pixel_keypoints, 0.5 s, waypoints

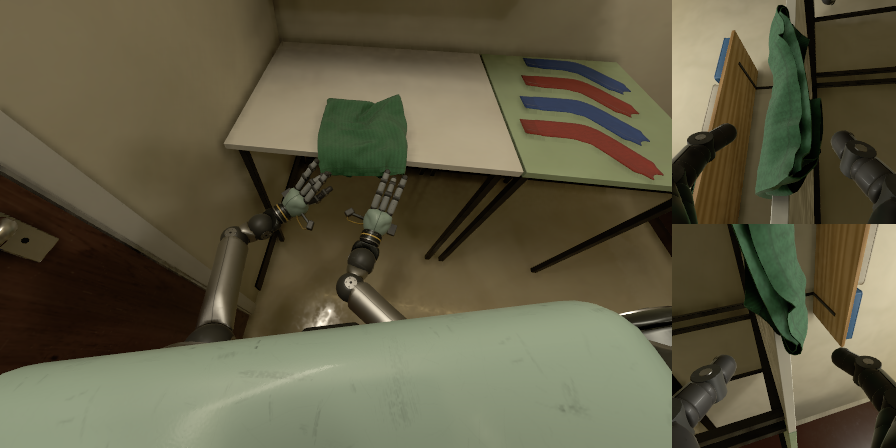R 160 -103 695, 39 -89 25, -3 -28 -96, 76, tips 0 -48 145, 23 103 129, 0 46 147, -23 100 131. L -27 -123 709, 82 -56 14, 3 28 96, 75, tips 0 47 145, 23 -102 130, 0 -45 147, -23 -103 129. Base. Head -6 59. Camera 1261, 0 -52 -86

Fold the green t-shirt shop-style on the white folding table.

R536474545547436546552411539t500500500i500499500m500500499r500503497 L460447545492429547490404541t500500500i500499499m500500500r500500500 B500500500
